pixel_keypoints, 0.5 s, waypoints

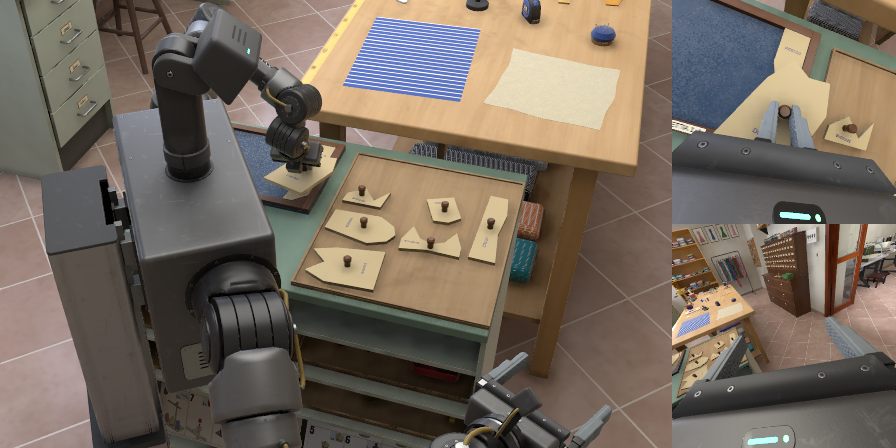R 277 204 1055, 70 -34 63, 71 45 -55, 110. L -76 -142 2019, 14 22 97, 98 13 -17, 17. Base. Camera 2087, 0 -76 -65

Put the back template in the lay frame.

R665817500 L436385526443406527435406524 B500500500
